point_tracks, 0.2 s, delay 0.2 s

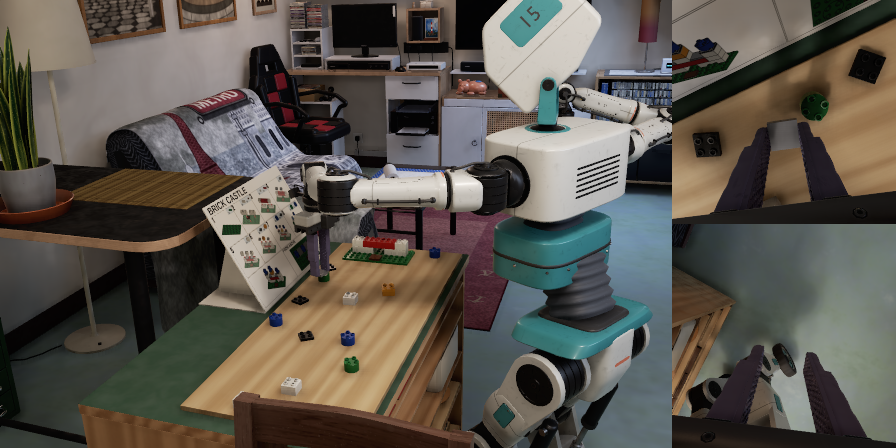R 645 -126 2116, 5 94 33, 100 -5 -1, 44. L -42 118 1909, 5 94 33, 61 -29 74, 31. Base. Camera 803, -4 -94 -33
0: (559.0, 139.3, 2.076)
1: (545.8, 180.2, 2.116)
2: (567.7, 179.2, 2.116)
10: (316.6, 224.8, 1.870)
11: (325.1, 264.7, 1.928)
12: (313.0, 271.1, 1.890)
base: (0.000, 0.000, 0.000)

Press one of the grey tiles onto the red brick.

0: (559.0, 139.4, 2.077)
1: (545.7, 180.3, 2.116)
2: (567.6, 179.3, 2.116)
10: (339.7, 206.4, 1.953)
11: (345.3, 245.4, 2.010)
12: (337.9, 250.5, 1.977)
